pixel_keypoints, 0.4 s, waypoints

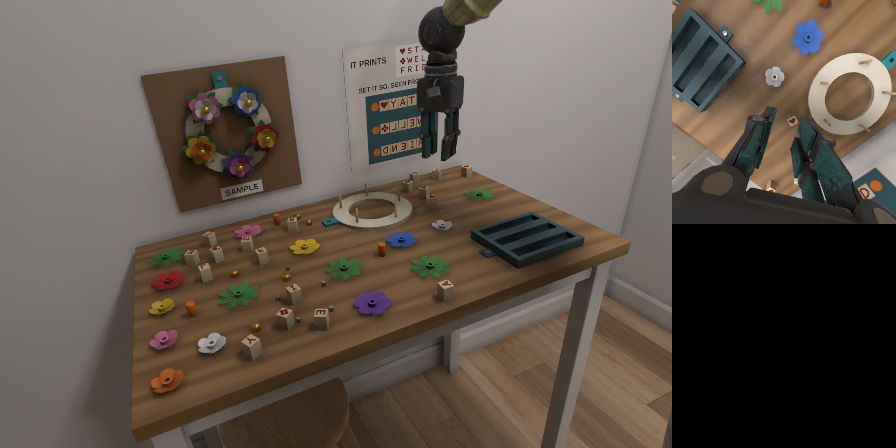R 222 -163 909, 9 89 45, -78 -22 59, 31. Base. Camera 1235, -9 -88 -46

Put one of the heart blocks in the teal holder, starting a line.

R602338565607420556594411568 B500500500
